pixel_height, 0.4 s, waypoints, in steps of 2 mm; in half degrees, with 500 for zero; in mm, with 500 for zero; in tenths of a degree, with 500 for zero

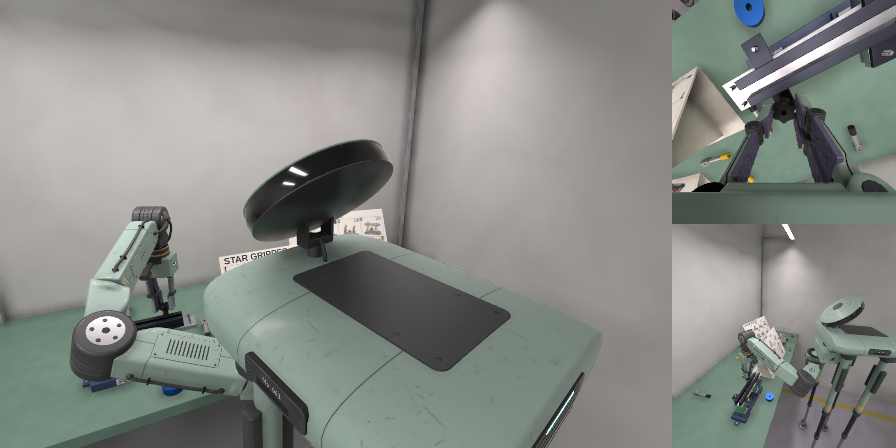R -461 554 873, 0 100 1, -100 0 0, 26. Base. Camera 1580, 1 33 94, 100 -3 0

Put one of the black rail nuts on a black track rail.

R163303512499610502474 B500500500
